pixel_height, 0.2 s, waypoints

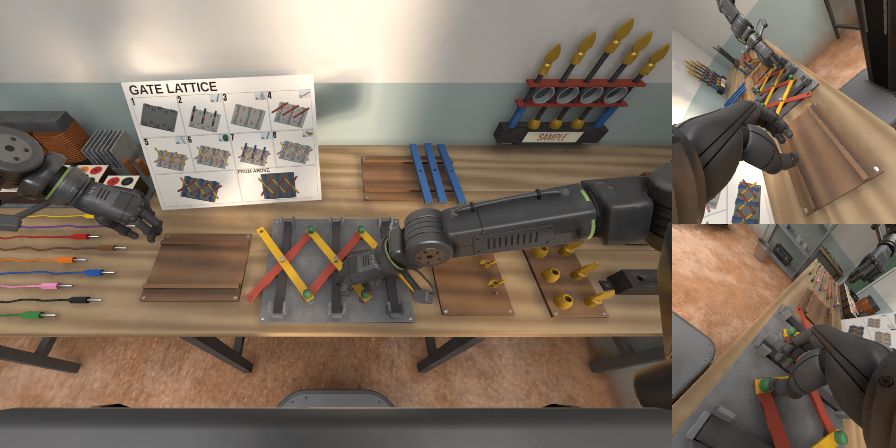R 43 544 220, 0 100 0, -100 0 1, 23, tips 12 20 105, 20 57 106, 5 56 105, -8 35 52, -18 33 47. L -361 448 288, 0 100 0, -100 0 0, 20, tips 13 -23 104, 20 -56 105, 6 -56 105, -8 -34 56, -18 -33 50. Base. Head 0 55. Camera 599, 0 82 57, 100 0 0

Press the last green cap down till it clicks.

R355292041500500500487t500502500i500500500r500499501l500500502 L141234150500500500500i500500500m500500500l500500500 B500500500
